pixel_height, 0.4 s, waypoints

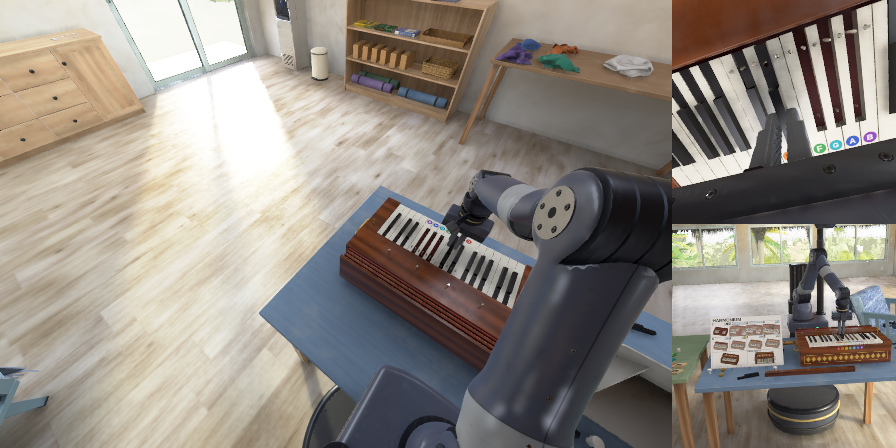R 351 602 410, 0 100 -1, -79 1 61, 9. Base. Camera 775, 0 78 63, 100 0 0

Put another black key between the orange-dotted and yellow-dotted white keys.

R453243174500500500491 B500500500
